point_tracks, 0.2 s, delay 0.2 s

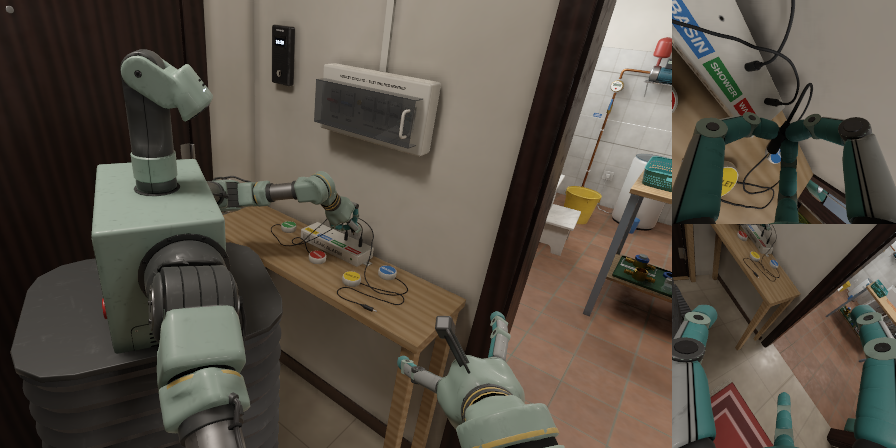R 177 199 603, 12 3 99, 99 5 -12, 142, tips 0 -82 147, 71 41 147, -71 41 147. L 58 8 1418, 45 47 76, 41 -87 29, 7, tips 0 10 130, 12 -8 132, -10 0 130. Base. Camera 1569, 7 -89 -45
0: (482.5, 400.2, 0.484)
1: (404.0, 362.6, 0.613)
2: (525.2, 373.4, 0.594)
3: (0.000, -0.082, 0.147)
4: (0.071, 0.041, 0.147)
5: (-0.071, 0.041, 0.147)
10: (336.3, 207.2, 1.327)
11: (354.7, 222.0, 1.422)
12: (351.4, 229.2, 1.415)
13: (0.000, 0.010, 0.130)
14: (0.012, -0.008, 0.132)
15: (-0.010, 0.000, 0.130)
base: (0.000, 0.000, 0.000)

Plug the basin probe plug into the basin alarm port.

0: (482.3, 399.9, 0.484)
1: (403.9, 362.4, 0.613)
2: (525.0, 373.2, 0.594)
10: (309.1, 205.2, 1.408)
11: (331.5, 214.6, 1.501)
12: (328.6, 219.7, 1.501)
13: (0.000, 0.006, 0.126)
14: (-0.001, 0.001, 0.123)
15: (0.001, 0.000, 0.123)
